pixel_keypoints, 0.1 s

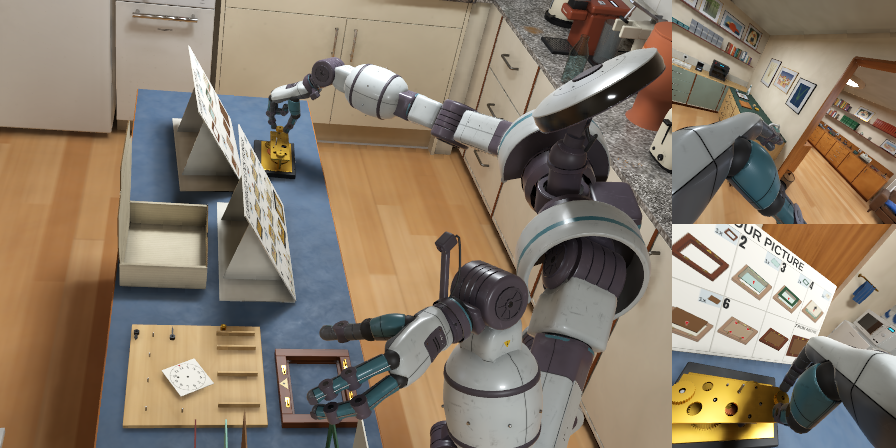R -177 -312 2621, -19 78 59, -93 -34 16, 10, tips 22 36 153, 23 77 155, 9 55 82. L -12 186 1095, -95 22 20, 7 -48 87, 119, tips 21 14 152, 30 -130 154, 6 -130 154. Base. Camera 1396, 15 -80 -58

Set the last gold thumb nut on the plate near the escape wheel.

R449303500446354501440352500t500506499i501494498m500500501 L578682500 B500500500
